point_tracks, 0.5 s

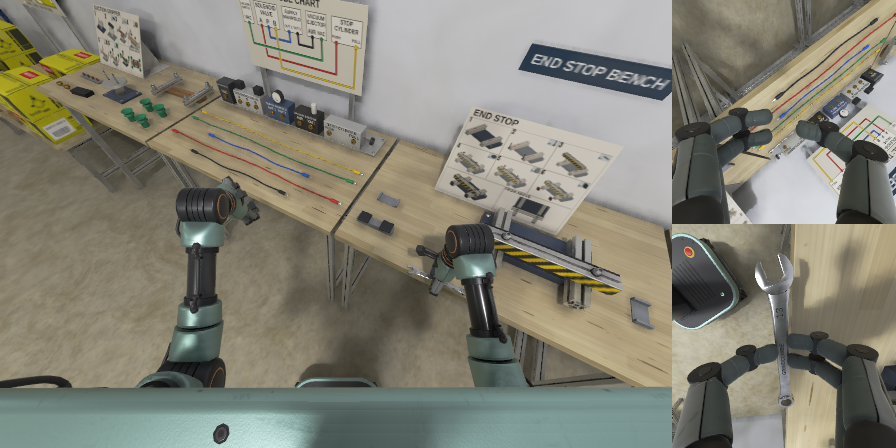R 279 155 719, 4 52 86, 45 -77 45, 7, tips 0 -14 130, 12 10 131, -12 10 131. L -251 -68 706, -2 -15 99, -50 -85 -14, 23, tips 0 21 130, 12 -19 131, -12 -19 130. Base. Head 0 54. Camera 1572, 0 -58 -81
0: (448.5, 261.5, 0.616)
1: (432.7, 282.2, 0.712)
2: (435.4, 273.8, 0.725)
3: (0.000, -0.014, 0.130)
4: (0.012, 0.010, 0.131)
5: (-0.012, 0.010, 0.131)
10: (227.5, 201.3, 0.588)
11: (240.4, 191.9, 0.703)
12: (248.8, 205.2, 0.709)
13: (0.000, 0.021, 0.130)
14: (0.012, -0.019, 0.131)
15: (-0.012, -0.019, 0.130)
base: (0.000, 0.000, 0.000)
head: (-0.001, 0.948)

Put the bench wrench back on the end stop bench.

0: (437.8, 228.3, 0.679)
1: (424.9, 250.2, 0.777)
2: (426.8, 244.8, 0.786)
3: (0.000, -0.004, 0.124)
4: (0.012, 0.001, 0.125)
5: (-0.012, 0.000, 0.125)
10: (227.9, 201.1, 0.588)
11: (240.7, 191.7, 0.704)
12: (249.1, 205.0, 0.710)
head: (-0.003, 0.947)
